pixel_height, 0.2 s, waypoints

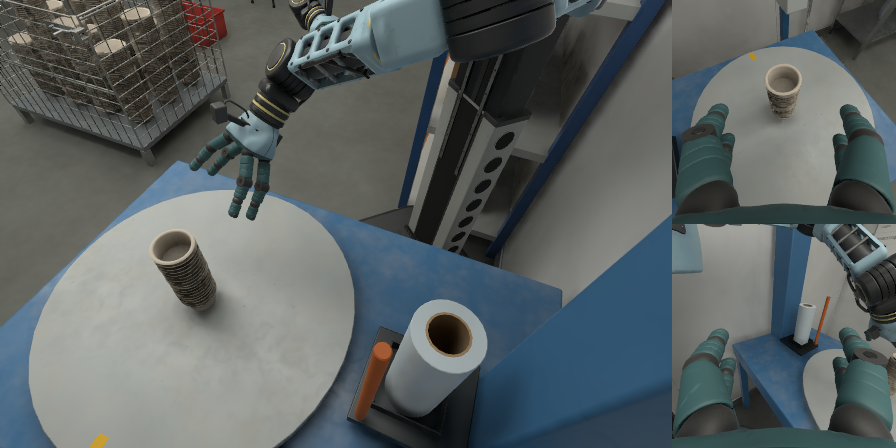R 37 359 723, 44 7 -90, -89 -11 -45, 112, tips 19 -66 131, 19 66 131, -19 66 131, -19 -66 131. L -178 436 424, -55 70 -46, -64 0 77, 112, tips 19 67 131, 19 -66 131, -19 -66 131, -19 66 131. Camera 694, 2 78 63, 100 -2 0

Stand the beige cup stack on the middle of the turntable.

done
